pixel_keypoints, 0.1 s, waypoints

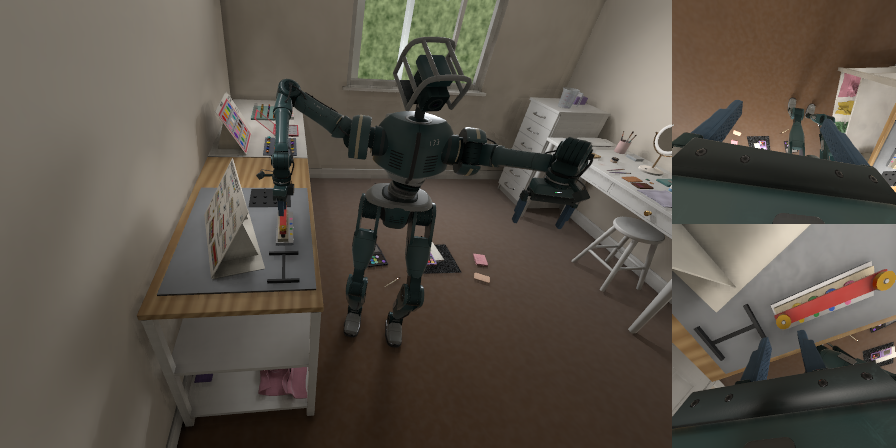R -209 -56 1308, -8 81 59, 6 -58 81, 38. L 568 -9 944, -7 81 59, -99 -14 7, 110. Base. Camera 906, 7 -81 -59

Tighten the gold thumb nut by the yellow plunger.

R445435496444481496447469496 L718438499 B500500500
